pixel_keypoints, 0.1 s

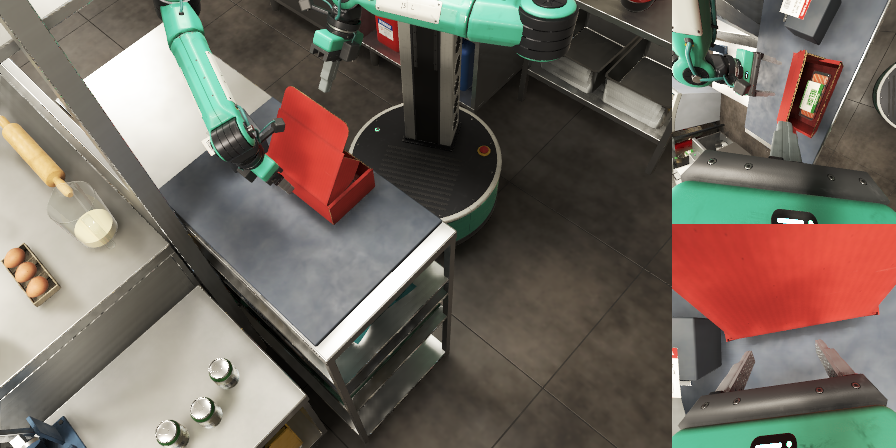R -144 -110 1457, 33 30 89, 69 56 -45, 90. L -23 -297 1324, -26 77 58, 62 -33 72, 0. Base. Camera 2161, -14 -51 -85

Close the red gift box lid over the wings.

R417398501425411501455448501 L496220503486298502480300503 B500500500
